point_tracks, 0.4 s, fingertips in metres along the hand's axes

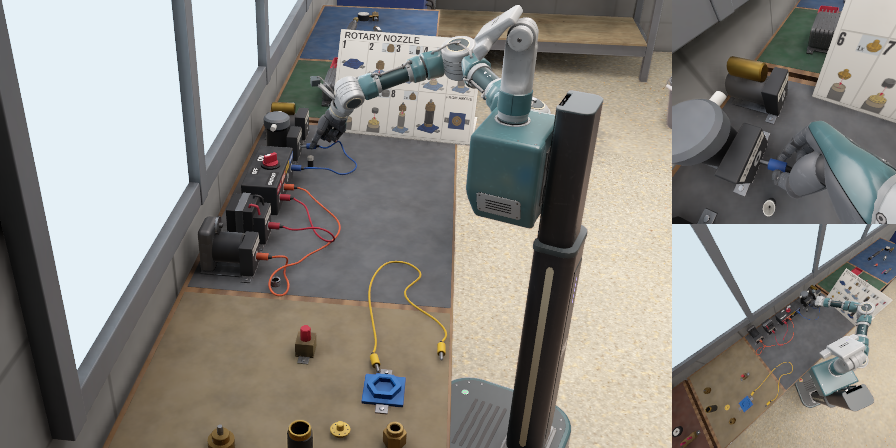R -65 -235 2483, -53 81 25, 13 -22 97, 4, tips 15 33 124, 17 60 126, 7 45 63, -10 43 56, -22 42 51. Base. Camera 1128, 0 -86 -52
0: (334.7, 108.9, 2.452)
1: (312.3, 143.7, 2.471)
2: (313.6, 142.7, 2.494)
3 thumb: (0.015, 0.033, 0.124)
4 index: (0.017, 0.060, 0.126)
5 middle: (0.007, 0.045, 0.063)
6 ring: (-0.010, 0.043, 0.056)
7 little: (-0.022, 0.042, 0.051)
base: (0.000, 0.000, 0.000)

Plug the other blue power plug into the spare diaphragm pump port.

0: (331.2, 108.4, 2.451)
1: (308.9, 143.1, 2.472)
2: (310.0, 142.3, 2.491)
3 thumb: (0.016, 0.050, 0.119)
4 index: (0.018, 0.043, 0.120)
6 ring: (-0.010, 0.042, 0.056)
7 little: (-0.021, 0.042, 0.051)
base: (0.000, 0.000, -0.001)
